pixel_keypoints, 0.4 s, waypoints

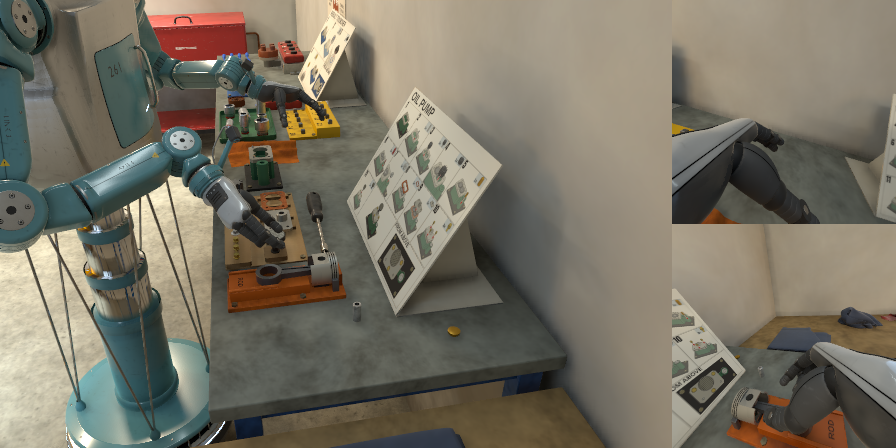R -102 19 925, 73 52 45, 16 50 -85, 23, tips 15 20 125, 15 73 125, 7 43 74. L -84 -272 1380, 51 81 -28, -79 32 -53, 96, tips 15 12 123, 21 -106 124, 4 -106 125. Base. Camera 588, -1 -86 -50

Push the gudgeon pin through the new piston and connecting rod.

R402491410458527432465543440t500507500i500496500m500500499 L444290499t500500500 B500500500
